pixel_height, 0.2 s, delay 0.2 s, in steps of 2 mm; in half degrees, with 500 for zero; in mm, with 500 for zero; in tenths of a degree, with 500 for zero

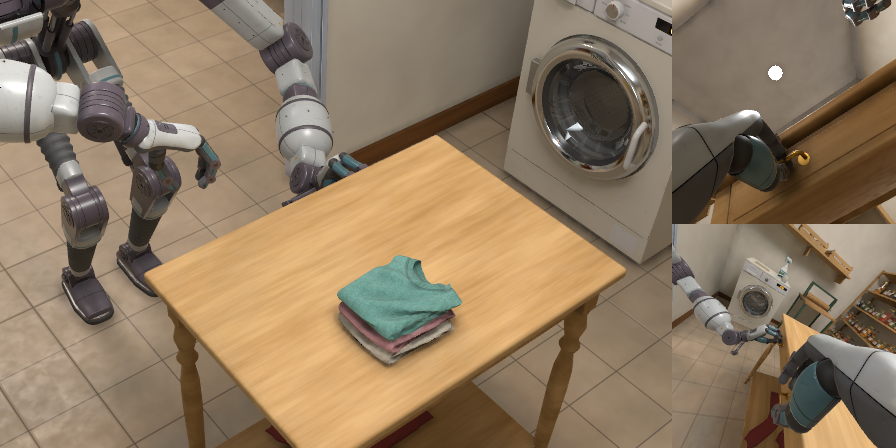R -257 1188 1462, 12 99 4, 93 -13 34, 35, tips 22 30 153, 30 85 154, 6 85 154. L 104 1348 1621, 62 -1 -78, 1 100 0, 0, tips 20 -57 151, 30 -65 153, 5 -60 152. Base. Camera 2073, 2 66 75, 100 -3 0

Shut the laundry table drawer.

R186179443500500500501t500500500i500500500m500500500 L366195364501499500500t507470484i498520491m502505497 B500500500
